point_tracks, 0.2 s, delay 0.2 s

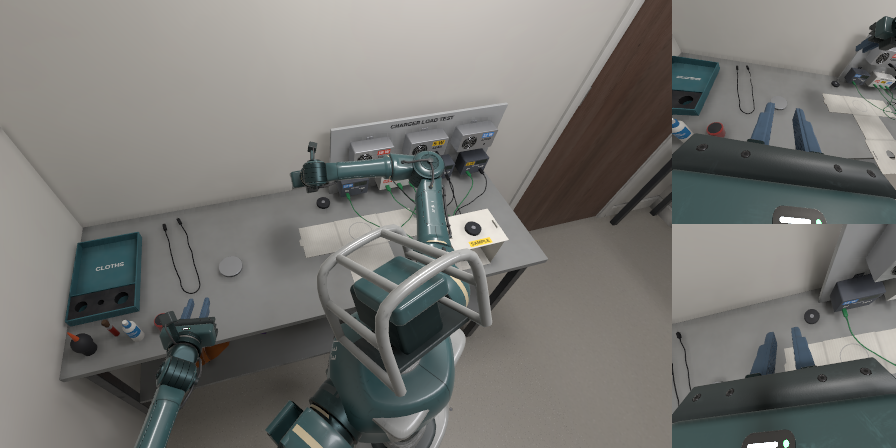R -96 -140 1216, -19 -2 98, 96 -19 18, 22. L -338 197 930, -10 -50 86, 99 -6 8, 27. Base. Camera 1139, 3 -61 -79
0: (309.9, 175.7, 1.099)
1: (298.8, 180.5, 1.213)
2: (311.6, 178.2, 1.220)
10: (186.2, 340.4, 0.827)
11: (207.5, 302.4, 0.932)
12: (188.0, 304.0, 0.929)
base: (0.000, 0.000, 0.000)

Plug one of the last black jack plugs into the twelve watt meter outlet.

0: (310.0, 175.7, 1.098)
1: (298.9, 180.5, 1.212)
2: (311.8, 178.2, 1.220)
10: (186.3, 340.5, 0.827)
11: (207.6, 302.5, 0.932)
12: (188.1, 304.0, 0.928)
base: (0.035, 0.054, 0.055)
